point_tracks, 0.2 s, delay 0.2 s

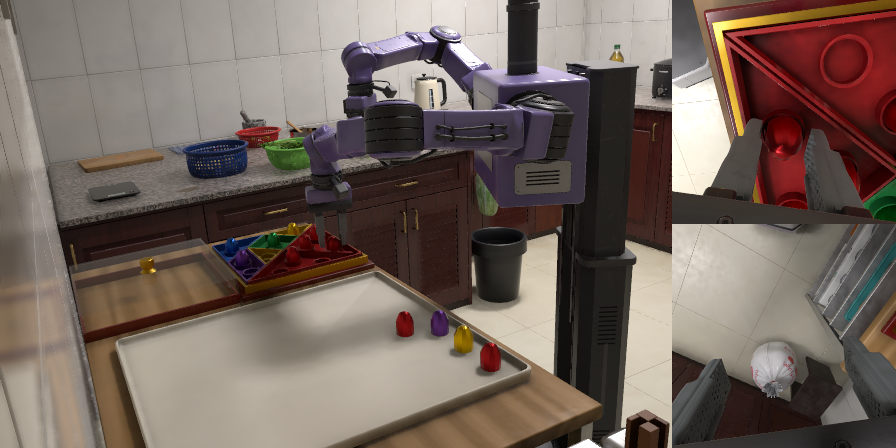R 74 -213 1624, 8 95 31, -42 31 -85, 94. L -8 34 1376, 8 95 31, -99 12 -12, 37. Base. Camera 502, -8 -95 -31
0: (360.2, 95.2, 1.587)
1: (371.3, 137.4, 1.673)
2: (354.7, 146.0, 1.575)
10: (326.8, 186.3, 1.339)
11: (318.7, 240.2, 1.373)
12: (344.0, 236.9, 1.379)
base: (0.000, 0.000, 0.000)

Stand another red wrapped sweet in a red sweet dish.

0: (360.3, 95.2, 1.587)
1: (371.4, 137.4, 1.672)
2: (354.7, 146.0, 1.575)
10: (326.3, 181.0, 1.336)
11: (318.2, 235.1, 1.369)
12: (343.6, 231.9, 1.376)
